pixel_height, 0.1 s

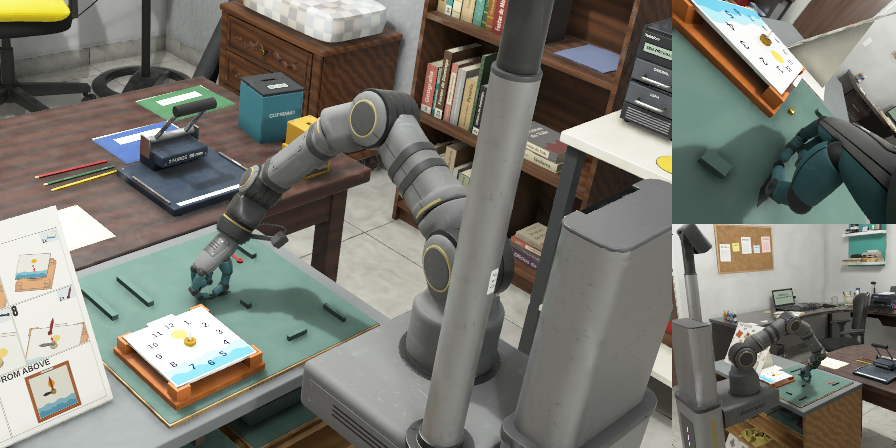R -123 965 1406, 0 100 0, -78 0 -62, 2, tips 15 28 90, 16 48 91, 5 37 55. Base. Camera 974, 5 49 87, 99 -10 0

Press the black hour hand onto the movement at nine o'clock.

R209291023501506499499t501503499i501496498m500500500 B500500500
